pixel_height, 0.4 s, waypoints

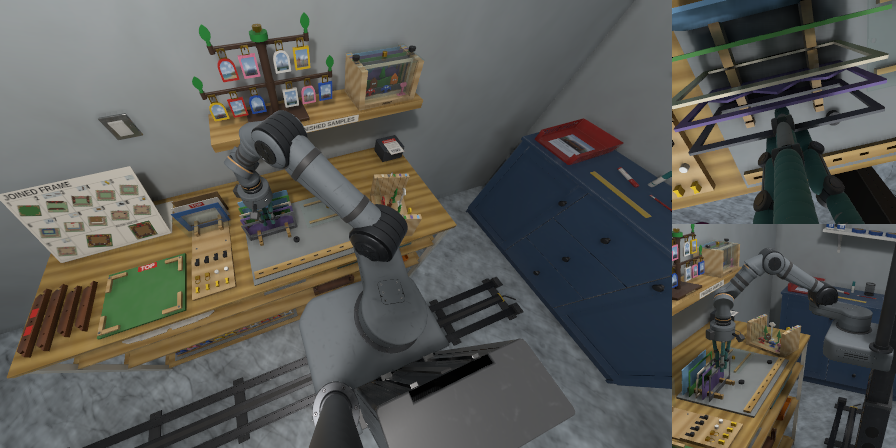R -268 740 489, 0 100 0, 65 0 76, 21. Camera 863, 0 84 54, 100 0 0

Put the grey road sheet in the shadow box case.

R267219123500500500479
